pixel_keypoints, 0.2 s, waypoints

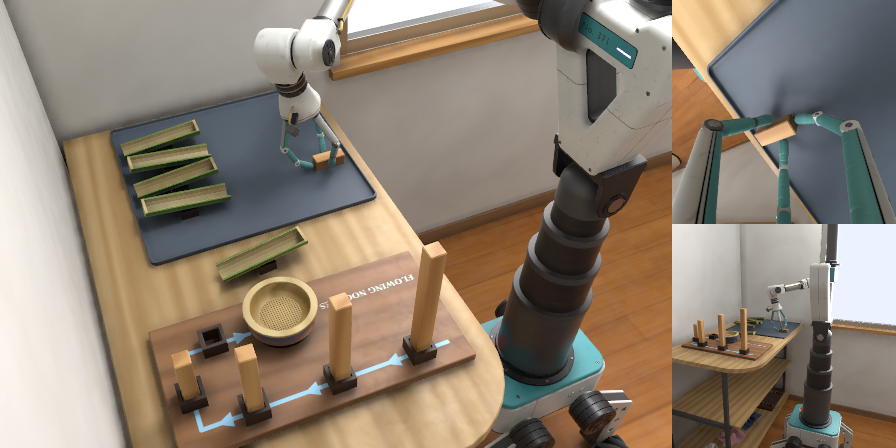R -32 -138 1426, 24 60 76, -78 -34 52, 39, tips 0 -26 199, 22 13 199, -22 13 199. Base. Camera 1726, 0 -70 -71

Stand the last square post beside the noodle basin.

R469342500494407501475397499t500503500i497499500m503499500 B500500500
